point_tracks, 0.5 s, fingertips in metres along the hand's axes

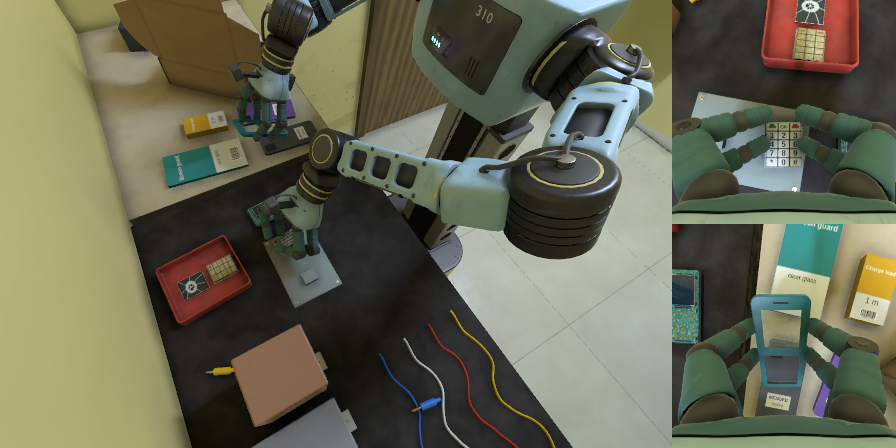R -174 -215 713, -42 67 61, -59 -72 38, 46, tips 19 -33 130, 19 29 131, -19 28 131, -19 -33 131. L -114 44 624, -52 72 46, -63 -69 36, 18, tips 19 17 107, 19 -17 107, -19 -21 109, -19 21 109. Base. Camera 597, 4 -49 -87
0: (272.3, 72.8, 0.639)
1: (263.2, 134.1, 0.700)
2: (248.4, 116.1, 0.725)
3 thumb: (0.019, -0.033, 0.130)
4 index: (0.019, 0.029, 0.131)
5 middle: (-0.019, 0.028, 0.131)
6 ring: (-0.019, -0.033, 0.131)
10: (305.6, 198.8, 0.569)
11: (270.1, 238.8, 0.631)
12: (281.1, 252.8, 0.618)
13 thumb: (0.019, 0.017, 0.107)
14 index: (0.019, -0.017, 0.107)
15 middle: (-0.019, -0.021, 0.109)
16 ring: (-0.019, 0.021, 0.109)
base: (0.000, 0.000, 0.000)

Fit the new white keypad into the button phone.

0: (272.3, 72.7, 0.639)
1: (261.5, 131.9, 0.703)
2: (250.0, 118.0, 0.722)
3 thumb: (0.019, -0.003, 0.121)
4 index: (0.019, -0.016, 0.104)
5 middle: (-0.019, -0.016, 0.105)
6 ring: (-0.019, 0.013, 0.111)
10: (305.5, 195.0, 0.559)
11: (269.5, 236.1, 0.621)
12: (280.5, 250.1, 0.608)
14 index: (0.019, -0.016, 0.106)
15 middle: (-0.019, -0.016, 0.106)
16 ring: (-0.019, 0.016, 0.106)
